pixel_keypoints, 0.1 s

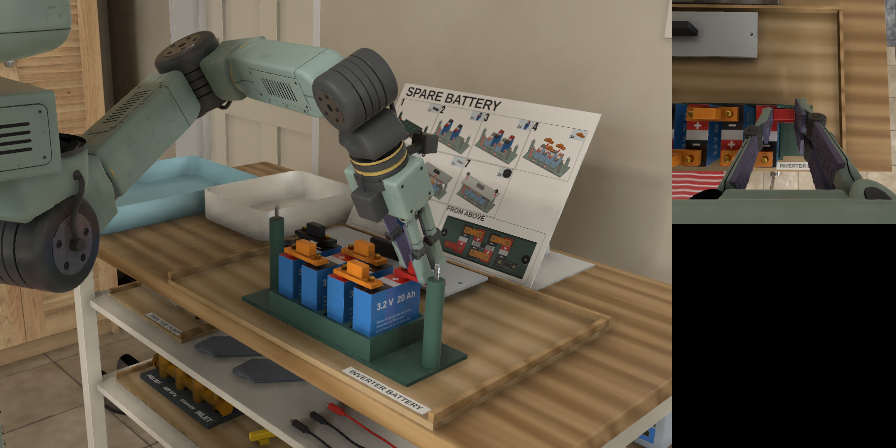R 100 42 962, 33 75 58, 68 24 -69, 27. Base. Camera 471, 2 -95 -31

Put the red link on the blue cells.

R553436500561539505599559494 B500500500
